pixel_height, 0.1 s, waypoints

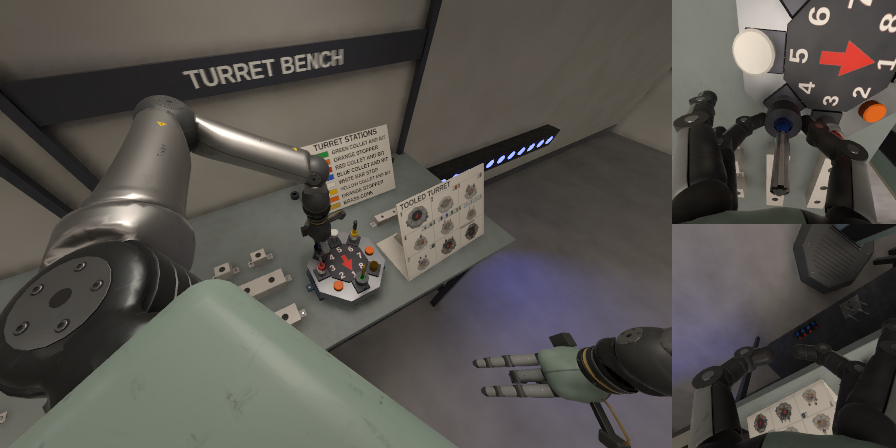R 392 555 48, -6 100 0, -100 -6 3, 18, tips 0 -19 129, 23 102 129, 0 17 131, -23 102 129. L -56 637 429, -1 100 2, 46 2 -89, 34, tips 0 26 144, 23 -81 144, 0 -25 146, -23 -78 145. Base. Head 32 50. Camera 757, 0 77 64, 100 0 0

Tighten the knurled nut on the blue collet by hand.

R528379202501499499499t500500500i500500500m500501500r500500500 L319246121500498500502t500501500i500499500m500500500r500500500 B500500501 E496500
